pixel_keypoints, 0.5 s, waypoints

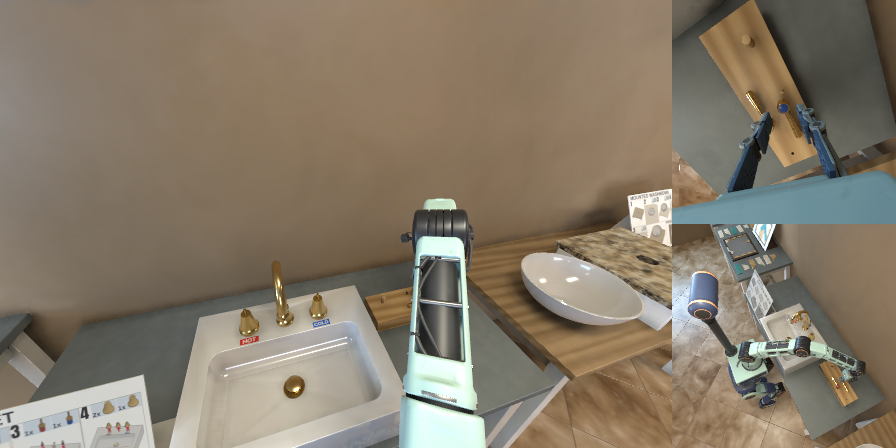R 304 203 903, -5 87 50, -6 -50 86, 44. Base. Camera 762, 0 -86 -51

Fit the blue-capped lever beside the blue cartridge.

R588550517585598515576580512 B500500500
